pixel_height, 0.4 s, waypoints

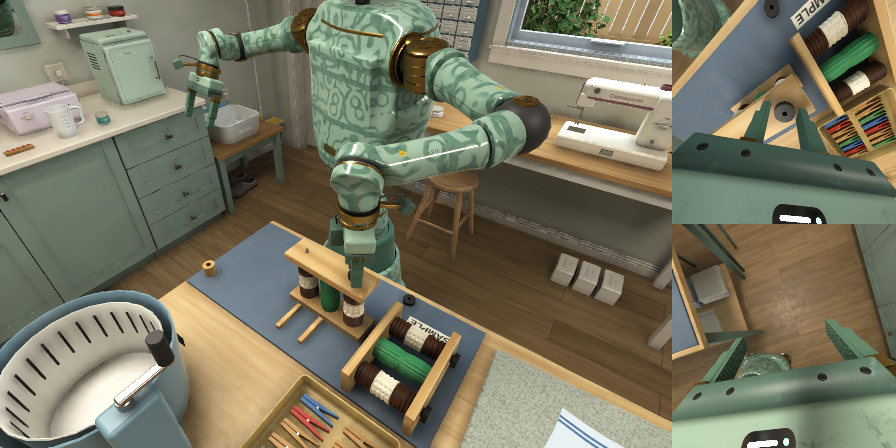R -409 430 1061, -30 90 -32, -73 0 68, 110. L 36 485 476, 0 100 0, 5 0 -100, 37. Base. Camera 650, 0 62 79, 100 0 0

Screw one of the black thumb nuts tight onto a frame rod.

L354271166500399500500 B500500500
